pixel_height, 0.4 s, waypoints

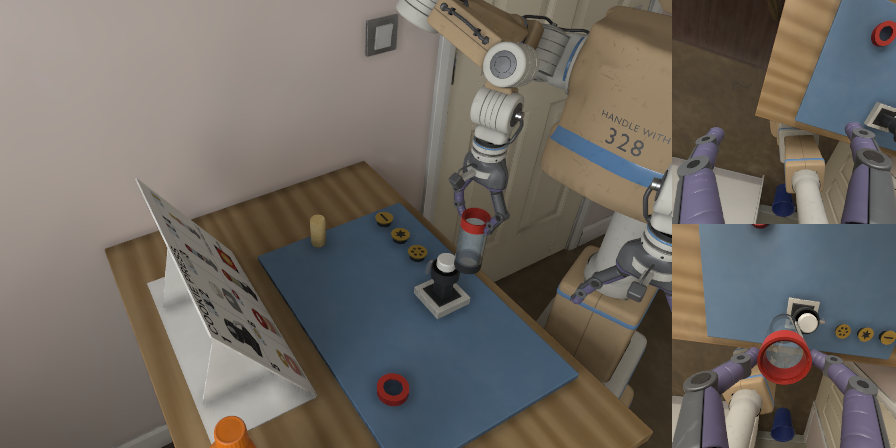R 255 691 808, 0 100 -1, -57 1 82, 48, tips 0 -32 146, 0 32 147. L 418 650 527, 0 100 0, -76 0 65, 126, tips 0 75 146, 0 -74 147. Base. Camera 978, -1 65 76, 100 2 0

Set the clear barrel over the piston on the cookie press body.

R454209277501480500486t500511498i500482496 L626319328500500500500 B501500500
